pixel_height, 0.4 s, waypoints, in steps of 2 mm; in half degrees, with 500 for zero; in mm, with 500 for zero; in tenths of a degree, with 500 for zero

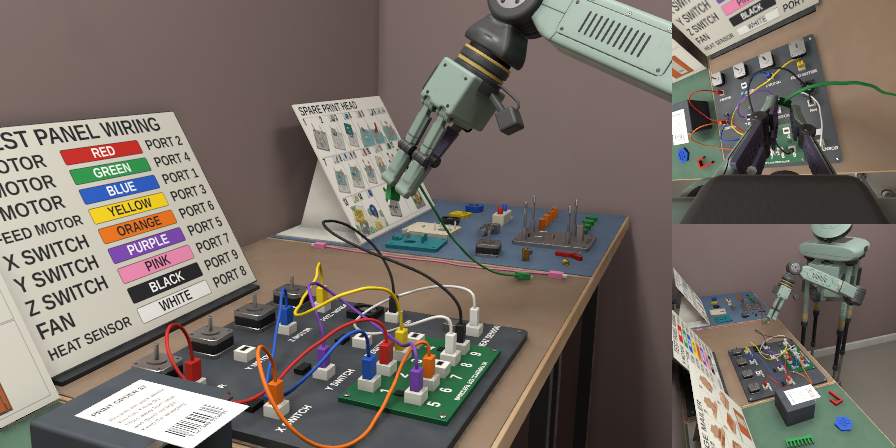R 88 142 902, -53 85 8, 60 30 74, 15. Base. Camera 1199, 0 22 98, 100 0 0

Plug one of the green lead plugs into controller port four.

R434241497531449495493 B500500500
